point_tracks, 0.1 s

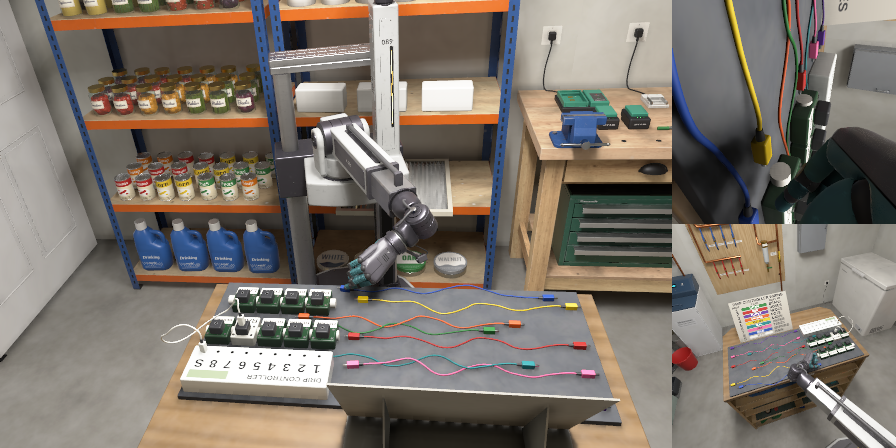R 37 145 1404, -74 40 55, -30 53 -79, 7, tips 15 29 122, 15 66 123, 6 36 86, -8 31 78, -18 32 70. Base. Camera 925, -7 -84 -54
0: (387.1, 263.5, 1.338)
1: (351.1, 277.3, 1.415)
2: (348.0, 284.0, 1.393)
3: (0.015, 0.029, 0.122)
4: (0.015, 0.066, 0.123)
5: (0.006, 0.036, 0.086)
6: (-0.008, 0.031, 0.078)
7: (-0.018, 0.032, 0.070)
base: (0.000, 0.000, 0.000)

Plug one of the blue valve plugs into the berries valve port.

0: (386.3, 264.5, 1.342)
1: (350.3, 278.4, 1.419)
2: (347.3, 285.0, 1.397)
4: (0.015, 0.067, 0.123)
5: (0.006, 0.037, 0.087)
6: (-0.009, 0.032, 0.077)
7: (-0.017, 0.032, 0.071)
